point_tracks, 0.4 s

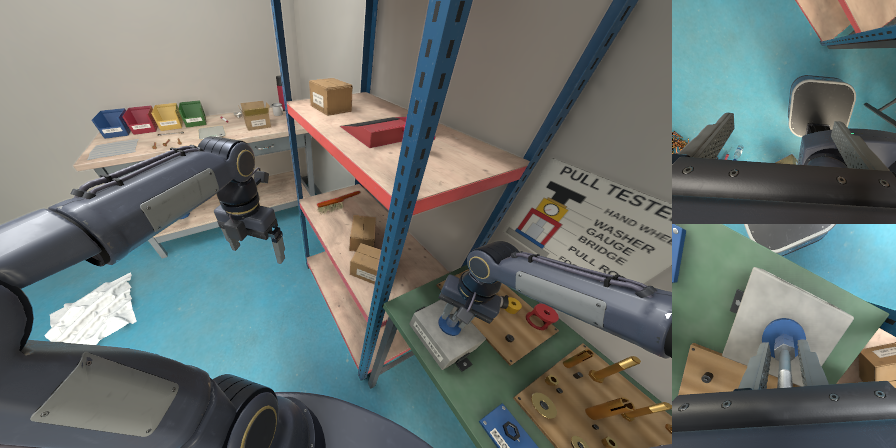R 301 239 591, 0 75 66, -83 -38 42, 30. L -180 61 532, 0 75 66, 95 22 -24, 110. Base. Camera 666, 0 -75 -66
0: (471.7, 290.9, 0.511)
1: (463.7, 322.7, 0.580)
2: (443.2, 311.8, 0.601)
10: (242.4, 208.2, 0.453)
11: (281.5, 256.8, 0.517)
12: (232.5, 243.0, 0.548)
base: (0.000, 0.000, 0.000)

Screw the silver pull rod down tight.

0: (471.9, 290.9, 0.511)
1: (460.0, 320.7, 0.584)
2: (446.8, 313.7, 0.597)
10: (242.3, 208.2, 0.453)
11: (281.4, 256.7, 0.517)
12: (232.4, 242.9, 0.548)
